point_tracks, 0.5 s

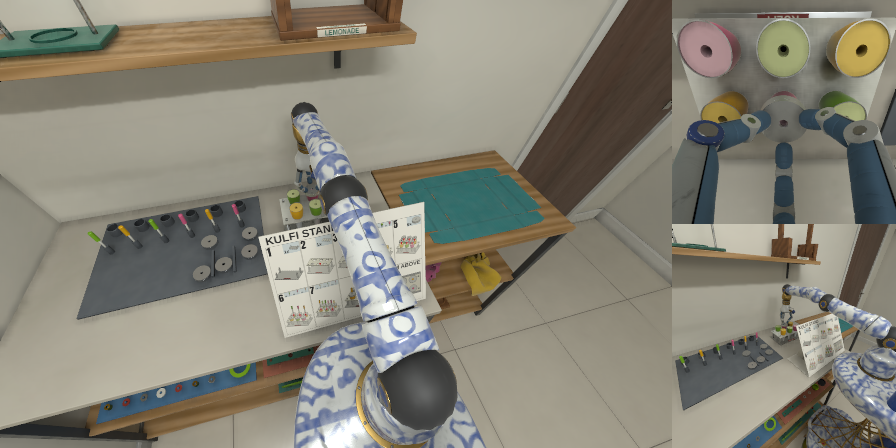R -86 -134 935, 0 64 77, -96 -21 18, 32, tips 0 -23 147, 22 12 147, -21 12 146. Base. Head -14 50. Camera 764, 0 -64 -77
0: (307.5, 155.4, 0.843)
1: (317.4, 185.6, 0.931)
2: (303.1, 182.8, 0.940)
3: (0.000, -0.023, 0.147)
4: (0.022, 0.012, 0.147)
5: (-0.021, 0.012, 0.146)
base: (0.000, 0.000, 0.000)
head: (-0.237, 0.878)

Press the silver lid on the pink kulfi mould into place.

0: (308.0, 160.7, 0.857)
1: (314.3, 189.2, 0.948)
2: (306.9, 187.7, 0.952)
3: (0.000, -0.014, 0.147)
4: (0.015, 0.009, 0.147)
5: (-0.014, 0.008, 0.146)
